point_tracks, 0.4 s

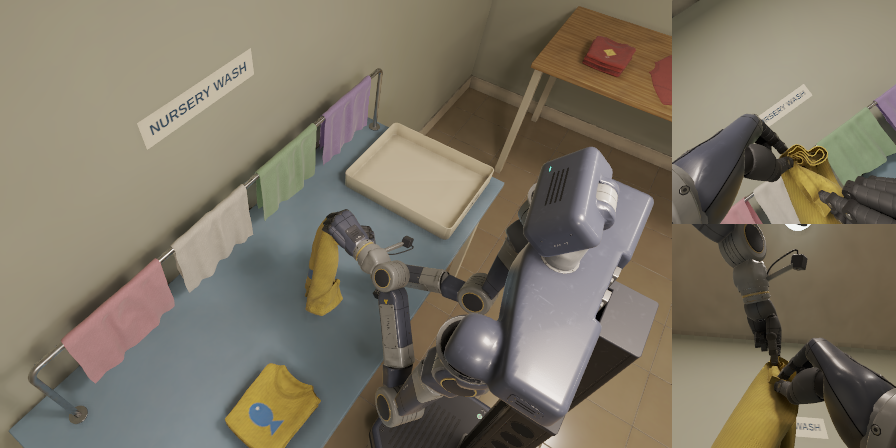R 12 39 1329, -89 -28 -35, 45 -54 -71, 0, tips 15 40 125, 17 51 125, 6 45 63, -10 42 56, -22 42 51. L -10 -5 1262, -50 -9 86, 38 87 31, 0, tips 15 -40 124, 16 -54 126, 6 -45 63, -10 -43 56, -22 -42 51. Base. Camera 2218, 3 -61 -79
0: (377.1, 248.9, 1.371)
1: (337.6, 239.3, 1.336)
2: (340.9, 235.5, 1.322)
3: (0.015, 0.040, 0.125)
4: (0.017, 0.051, 0.125)
5: (0.006, 0.045, 0.063)
6: (-0.010, 0.042, 0.056)
7: (-0.022, 0.042, 0.051)
10: (356.1, 225.4, 1.159)
11: (332.7, 224.6, 1.265)
12: (329.7, 217.9, 1.259)
13: (0.015, -0.040, 0.124)
14: (0.016, -0.054, 0.126)
15: (0.006, -0.045, 0.063)
16: (-0.010, -0.043, 0.056)
17: (-0.022, -0.042, 0.051)
base: (0.000, 0.000, 0.000)

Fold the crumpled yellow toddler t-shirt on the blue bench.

3: (0.022, 0.085, 0.096)
4: (0.027, 0.008, 0.095)
5: (0.006, 0.044, 0.063)
6: (-0.010, 0.043, 0.056)
7: (-0.021, 0.041, 0.051)
10: (355.9, 223.5, 1.152)
11: (332.8, 224.2, 1.259)
12: (329.7, 217.4, 1.253)
13: (0.020, -0.074, 0.106)
14: (0.024, -0.017, 0.105)
15: (0.006, -0.045, 0.062)
16: (-0.010, -0.044, 0.055)
